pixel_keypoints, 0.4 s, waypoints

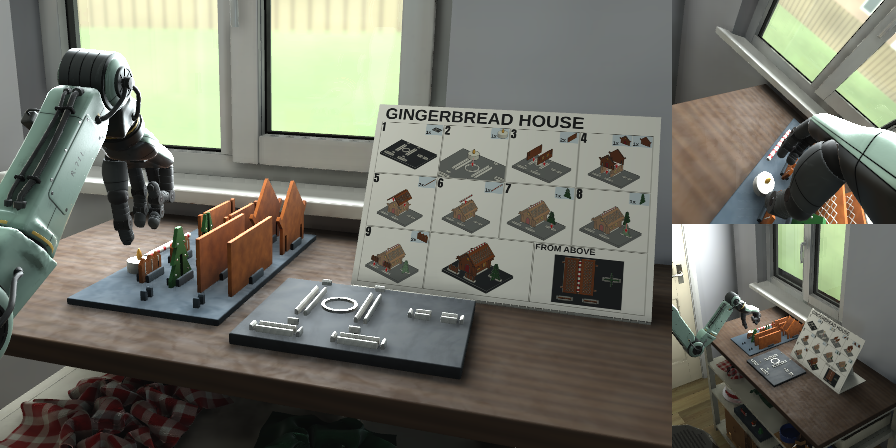R -303 0 985, -1 95 32, 11 -32 94, 54, tips 19 18 149, 31 91 150, 8 91 150, -14 48 80. Base. Camera 351, 2 -96 -26

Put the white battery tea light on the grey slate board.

R292389501289515503307494499t500504500i500501500m500501500r501500500 B500500500
